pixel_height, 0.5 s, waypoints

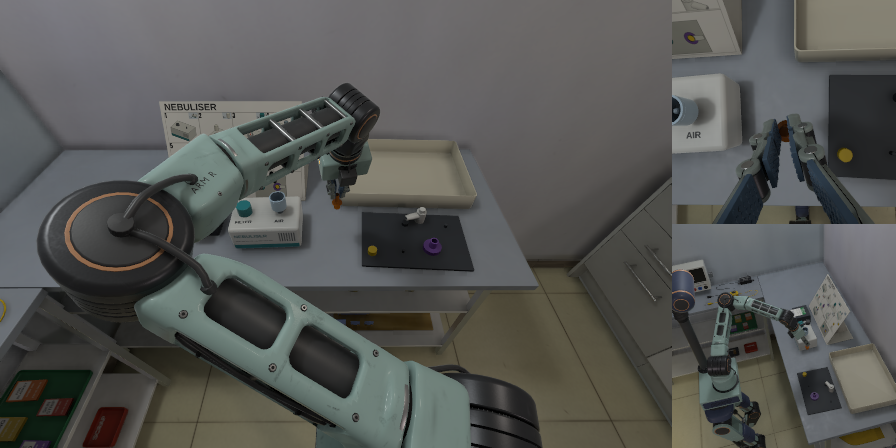R 3 494 541, -7 92 38, 98 -1 22, 11. Head 1 49. Camera 689, 0 75 66, 100 0 0

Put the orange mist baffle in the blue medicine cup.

R278175219502475500496
